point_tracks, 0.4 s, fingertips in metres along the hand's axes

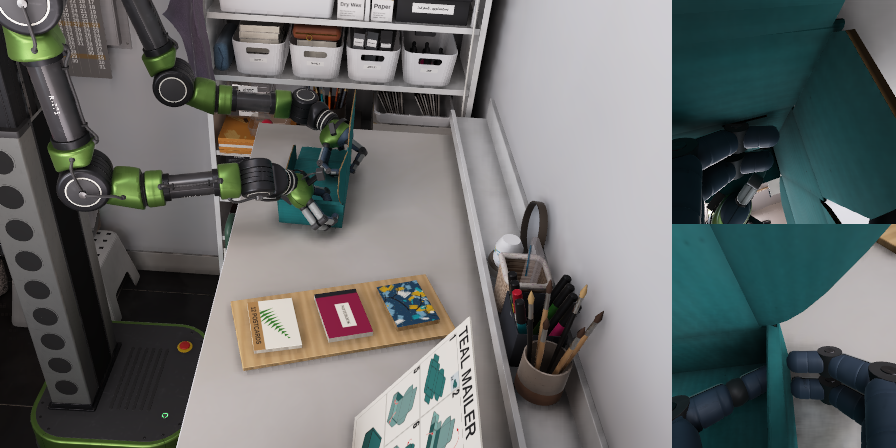R 0 -12 1537, 73 58 37, -11 62 -77, 9, tips 0 -15 126, 12 11 127, -12 11 127. L 23 -128 1696, 19 94 -29, 95 -25 -19, 19, tips 0 22 132, 12 -12 129, -12 -15 131. Base. Camera 923, 5 -80 -59
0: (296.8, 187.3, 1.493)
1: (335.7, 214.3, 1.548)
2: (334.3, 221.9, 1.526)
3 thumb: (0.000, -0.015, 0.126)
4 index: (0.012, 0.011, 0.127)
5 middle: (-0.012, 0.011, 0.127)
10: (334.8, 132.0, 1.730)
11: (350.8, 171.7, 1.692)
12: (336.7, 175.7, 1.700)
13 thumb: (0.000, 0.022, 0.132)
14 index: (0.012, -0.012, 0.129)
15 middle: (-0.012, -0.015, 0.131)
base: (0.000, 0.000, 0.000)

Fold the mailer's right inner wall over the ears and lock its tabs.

0: (296.4, 193.7, 1.509)
1: (334.6, 223.5, 1.554)
2: (333.8, 228.0, 1.538)
3 thumb: (0.000, -0.004, 0.122)
4 index: (0.012, 0.006, 0.126)
5 middle: (-0.012, 0.007, 0.127)
10: (333.7, 134.6, 1.735)
11: (346.8, 174.9, 1.698)
12: (338.3, 177.4, 1.703)
13 thumb: (0.000, 0.015, 0.129)
14 index: (0.012, -0.013, 0.130)
